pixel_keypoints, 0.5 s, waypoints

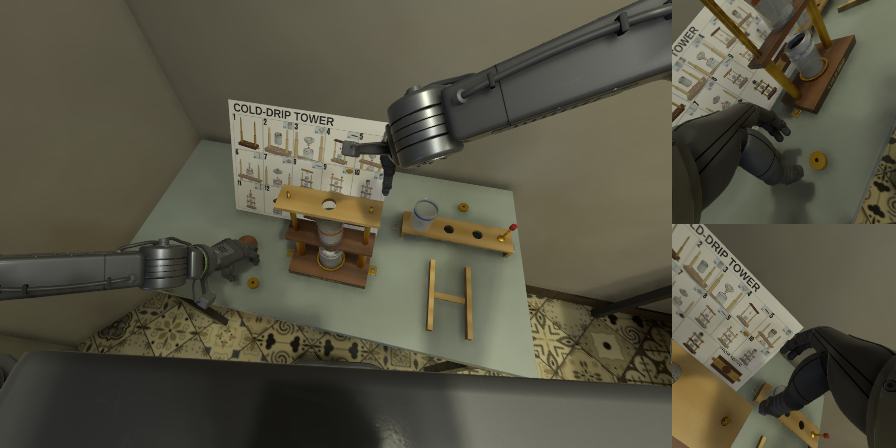R 91 -93 496, -2 52 86, 13 -85 52, 66, tips 12 0 105, 20 78 106, 5 79 106, -8 34 54, -18 32 49. L -212 104 636, 0 52 85, -63 66 -40, 41, tips 12 -12 104, 20 -66 106, 6 -66 105, -8 -34 55, -18 -33 50. Base. Head 3 59. Camera 681, 0 -52 -85

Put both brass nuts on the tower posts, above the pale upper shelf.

R616360689599454656591405649t500500500i500500500m500500500r500500501l500501501 L399551565405595556423567554t500500500r500500500l501500500 B500500500
